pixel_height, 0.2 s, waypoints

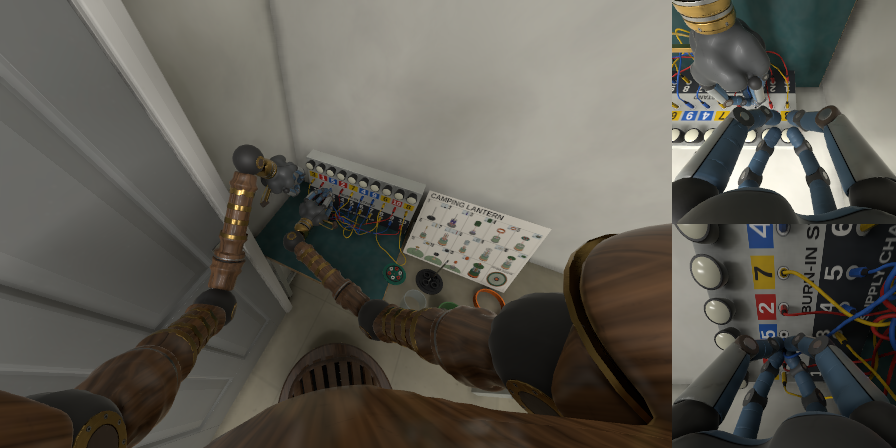R -38 745 700, 44 0 90, -64 70 31, 5, tips 0 -13 179, 14 0 179, 0 11 179, -10 1 179. L -163 626 648, 27 81 53, -89 42 -20, 19, tips 0 19 179, 19 0 179, 0 -19 179, -19 1 179. Base. Head -10 54. Camera 905, 0 81 58, 100 0 0

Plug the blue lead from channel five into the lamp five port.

R327191160500500500495t500526483i463500473m500465474r535499473 L294181278500500500501t500500500i500500500m500500501r500500500 B500500500 E500500
